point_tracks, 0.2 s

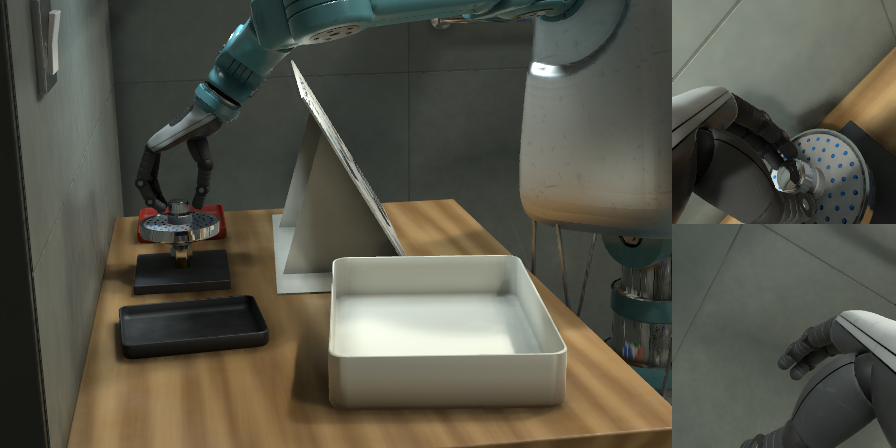R 377 -112 1978, -35 71 61, -22 -70 68, 70, tips 15 4 125, 21 89 125, 4 90 125. L -217 -33 1493, 3 96 26, 100 -4 4, 34, tips 15 -22 124, 21 -71 126, 4 -72 126. Base. Camera 465, -2 -97 -26
0: (571.5, 111.5, 1.905)
1: (549.0, 178.3, 1.948)
2: (531.7, 146.2, 2.009)
3: (0.015, 0.004, 0.125)
4: (0.021, 0.089, 0.125)
5: (0.004, 0.090, 0.125)
10: (172.5, 113.7, 1.461)
11: (197.9, 198.7, 1.494)
12: (158.9, 200.2, 1.492)
13: (0.015, -0.022, 0.124)
14: (0.021, -0.071, 0.126)
15: (0.004, -0.072, 0.126)
base: (0.000, 0.000, 0.000)

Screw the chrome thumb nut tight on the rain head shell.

0: (571.5, 111.5, 1.905)
1: (548.9, 178.3, 1.948)
2: (531.6, 146.2, 2.009)
3: (0.015, 0.004, 0.124)
10: (171.7, 114.6, 1.461)
11: (195.7, 197.5, 1.506)
12: (158.9, 203.1, 1.480)
15: (0.004, -0.071, 0.126)
